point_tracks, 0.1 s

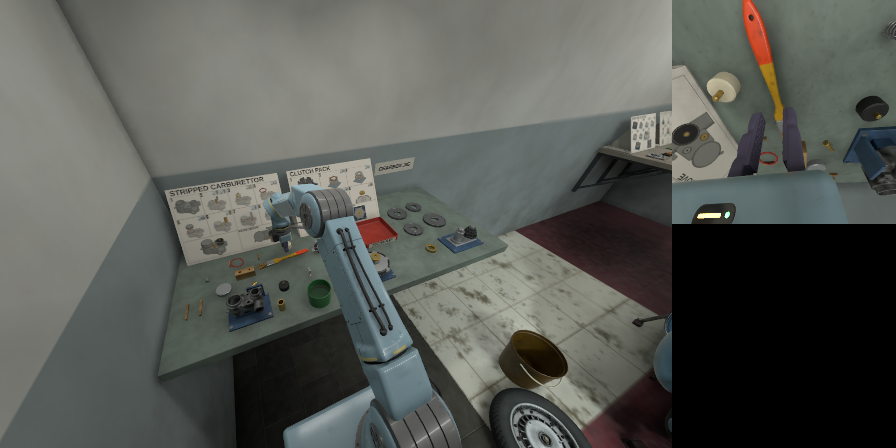R -196 95 877, 0 80 60, 49 53 -70, 22. Camera 1467, 0 -80 -60
0: (280.4, 222.8, 0.805)
1: (283.2, 244.1, 0.892)
2: (286.8, 250.5, 0.862)

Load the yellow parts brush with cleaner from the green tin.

0: (280.0, 229.2, 0.821)
1: (282.7, 249.4, 0.909)
2: (286.2, 256.0, 0.879)
